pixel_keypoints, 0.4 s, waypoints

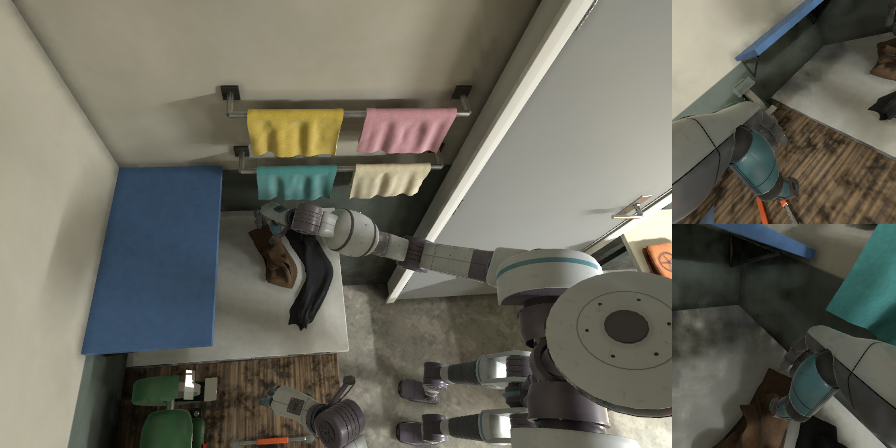R -238 26 1385, -32 55 77, -58 -76 30, 52, tips 22 22 153, 30 94 155, 6 95 154. L -124 484 1081, -14 47 87, 95 32 -2, 62, tips 21 -17 153, 30 -99 154, 6 -99 154. Base. Camera 2227, 8 -48 -87

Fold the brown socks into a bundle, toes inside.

R425483512432521519421494522t500499500i500500500m500500500 L455761500466773500440760500t500500500i500500500m500500500 B500500500
